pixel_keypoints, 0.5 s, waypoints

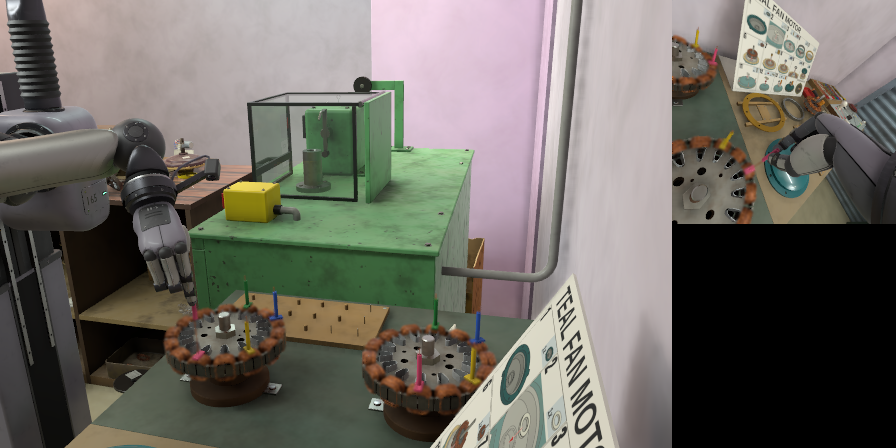R -176 84 690, 22 93 29, 26 23 -94, 0, tips 12 31 104, 14 45 106, 5 37 61, -8 34 54. Base. Camera 449, -3 -95 -31

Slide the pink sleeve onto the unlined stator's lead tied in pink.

R323472503354607503354616503t500502499i501498500m500500500r500500500 B500500500
